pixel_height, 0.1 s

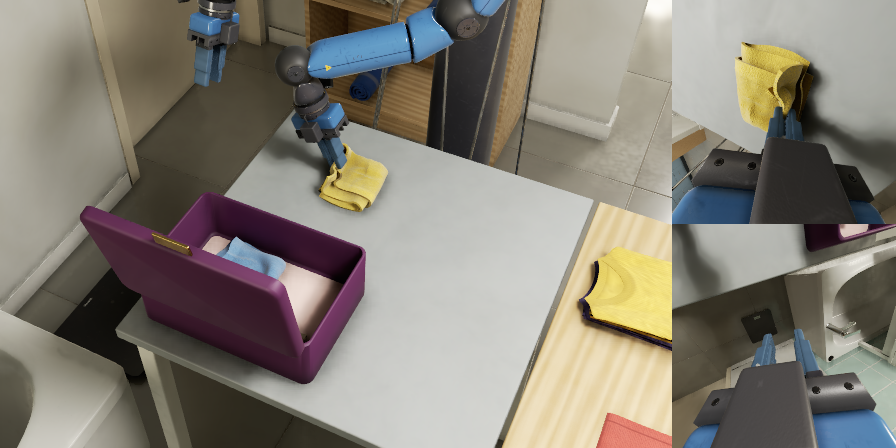R -247 1013 1307, -19 93 -32, -46 -37 -80, 30. L -1 1180 1251, 35 92 -17, -83 39 40, 5. Base. Camera 1225, 0 74 67, 100 0 0

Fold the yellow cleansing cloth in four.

R207075212 L337163036499500498499 B500500500
